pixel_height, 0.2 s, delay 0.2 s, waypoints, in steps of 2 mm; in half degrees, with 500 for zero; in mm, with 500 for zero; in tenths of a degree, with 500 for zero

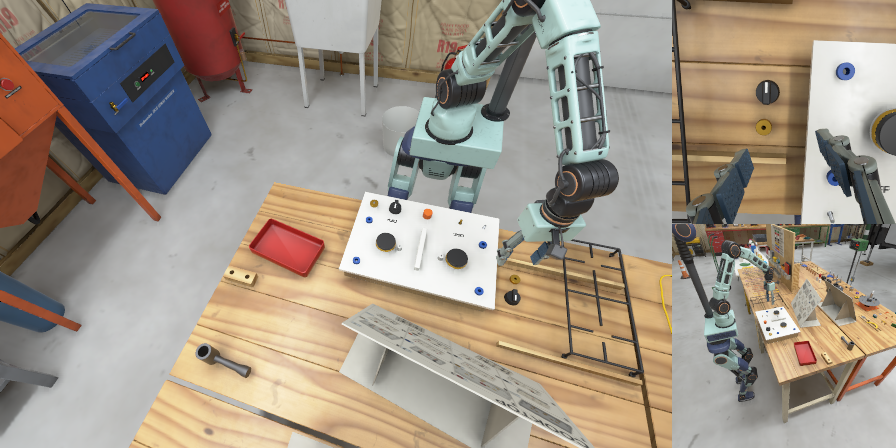R 403 733 381, -1 100 0, -100 -1 1, 72. Base. Camera 1717, -5 82 56, 100 6 0

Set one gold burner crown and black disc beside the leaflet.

R478251493500468500500 B500500500
